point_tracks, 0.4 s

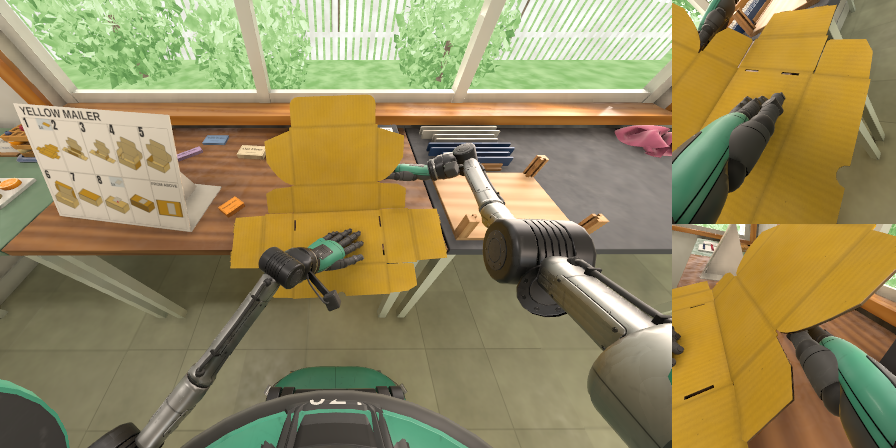R 154 -83 677, -46 72 52, -77 -62 17, 29, tips 52 105 75, 27 143 97, 4 154 102, -17 142 101, -40 123 85. L -4 123 590, 6 55 83, -66 65 -38, 35, tips 55 -104 74, 27 -145 96, 4 -162 90, -18 -152 87, -40 -123 85. Base. Head 0 45. Camera 1300, 0 -62 -79
0: (411.4, 161.4, 0.614)
1: (392.7, 200.5, 0.673)
2: (379.6, 190.9, 0.681)
3: (0.052, 0.105, 0.075)
4: (0.027, 0.143, 0.097)
5: (0.004, 0.154, 0.102)
6: (-0.017, 0.142, 0.101)
7: (-0.040, 0.123, 0.085)
10: (329.9, 249.1, 0.490)
11: (326.4, 277.4, 0.580)
12: (340.1, 262.2, 0.600)
13: (0.055, -0.104, 0.074)
14: (0.027, -0.145, 0.096)
15: (0.004, -0.162, 0.090)
16: (-0.018, -0.152, 0.087)
17: (-0.040, -0.123, 0.085)
base: (0.000, 0.000, 0.000)
head: (-0.007, 0.793)

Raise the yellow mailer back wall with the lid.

0: (413.9, 154.9, 0.578)
1: (395.0, 199.2, 0.591)
2: (379.6, 189.7, 0.606)
3: (0.056, 0.104, 0.073)
5: (0.004, 0.153, 0.102)
6: (-0.017, 0.145, 0.098)
7: (-0.040, 0.123, 0.084)
10: (331.7, 249.4, 0.504)
11: (327.9, 277.7, 0.590)
12: (337.4, 267.9, 0.608)
13: (0.055, -0.104, 0.075)
14: (0.027, -0.143, 0.098)
15: (0.003, -0.147, 0.109)
16: (-0.018, -0.140, 0.103)
